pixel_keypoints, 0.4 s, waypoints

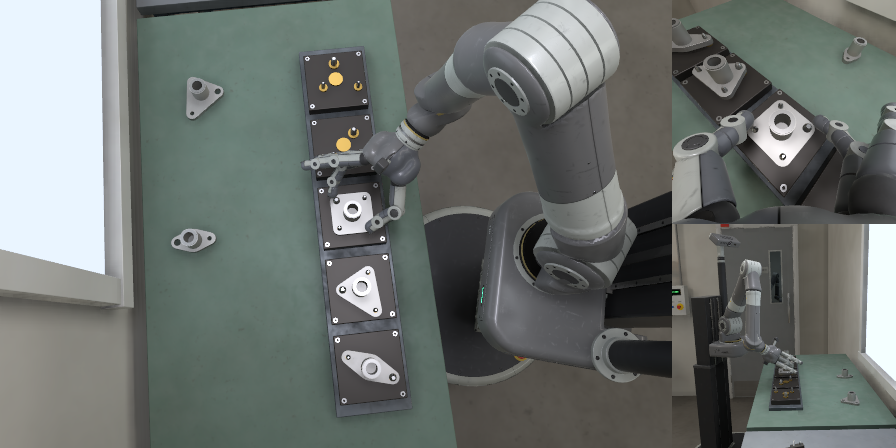R 37 -37 1029, -55 68 48, -73 -68 12, 82, tips 0 -54 176, 30 123 158, 0 51 178, -30 124 158. Camera 1095, 1 -21 -98

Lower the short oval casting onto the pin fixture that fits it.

R527407467512501468473447469t500499500i500501499m500500500r500500500
